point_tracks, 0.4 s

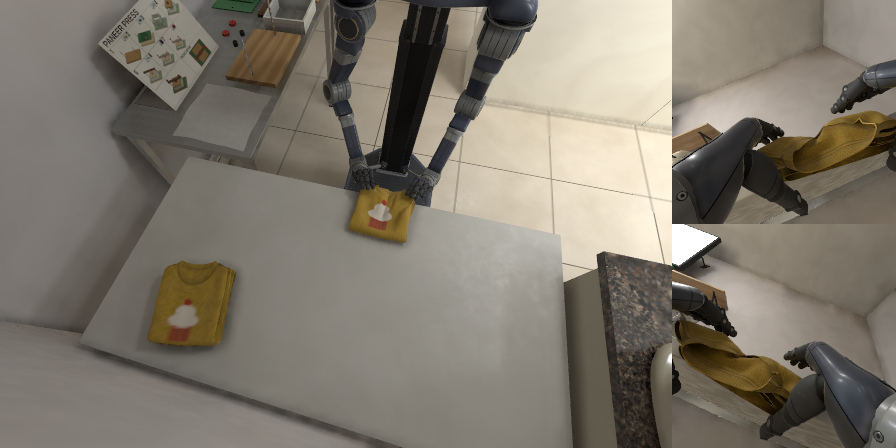R 123 -108 1108, 10 92 -38, -5 -38 -92, 96, tips 15 -11 123, 22 104 125, 4 104 126, -13 105 121, -28 103 103. L 251 -81 1091, -57 77 -29, 4 38 93, 96, tips 15 10 124, 21 -104 125, 4 -104 126, -13 -105 122, -28 -103 103. Base. Camera 943, -3 -44 -90
0: (364.5, 164.9, 1.154)
1: (368.2, 200.2, 1.162)
2: (370.0, 185.1, 1.054)
3: (0.015, -0.011, 0.123)
4: (0.022, 0.104, 0.125)
5: (0.004, 0.104, 0.126)
6: (-0.013, 0.105, 0.121)
7: (-0.028, 0.103, 0.103)
10: (422.0, 175.6, 1.125)
11: (403.0, 207.1, 1.144)
12: (408.5, 192.5, 1.037)
13: (0.015, 0.010, 0.124)
14: (0.021, -0.104, 0.125)
15: (0.004, -0.104, 0.126)
16: (-0.013, -0.105, 0.122)
17: (-0.028, -0.103, 0.103)
base: (0.000, 0.000, 0.000)

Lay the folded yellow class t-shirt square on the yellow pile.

0: (364.9, 164.6, 1.152)
1: (368.6, 199.8, 1.160)
2: (370.4, 184.9, 1.053)
3: (0.015, -0.006, 0.125)
4: (0.021, 0.102, 0.126)
5: (0.004, 0.103, 0.126)
6: (-0.013, 0.101, 0.121)
7: (-0.028, 0.101, 0.105)
10: (421.9, 175.5, 1.125)
11: (402.9, 207.0, 1.144)
12: (408.4, 192.5, 1.037)
13: (0.015, 0.006, 0.125)
14: (0.021, -0.103, 0.126)
15: (0.004, -0.105, 0.126)
16: (-0.013, -0.102, 0.122)
17: (-0.028, -0.101, 0.104)
